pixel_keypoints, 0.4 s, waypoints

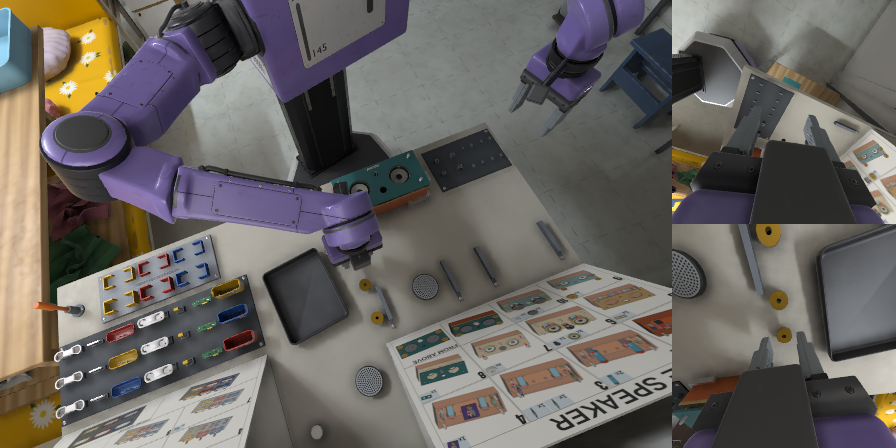R 39 66 664, 11 36 93, -93 38 -3, 36. L 371 -205 622, 11 36 93, 58 74 -35, 63. Base. Camera 685, -11 -36 -93

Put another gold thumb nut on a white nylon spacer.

R515526543531545536507560536 L728261500 B500500500
